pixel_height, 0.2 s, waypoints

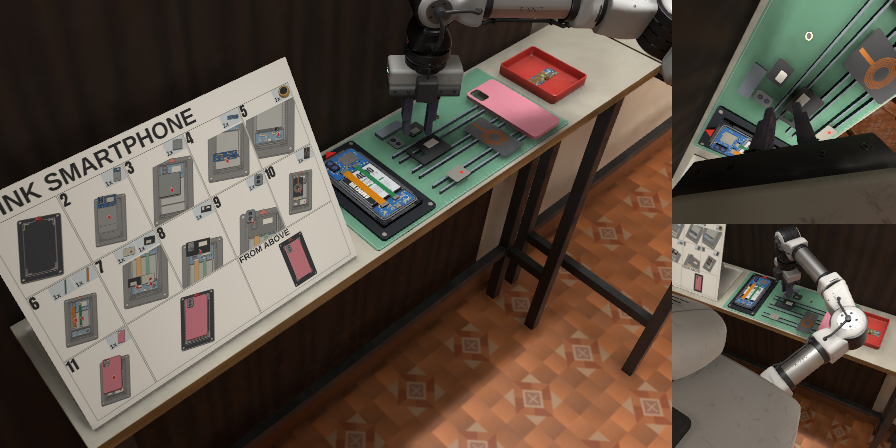R 138 737 900, -2 100 -3, 100 2 4, 25. Base. Camera 783, 0 74 68, 100 -1 0

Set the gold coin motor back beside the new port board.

R430112042503460500493 B500500500
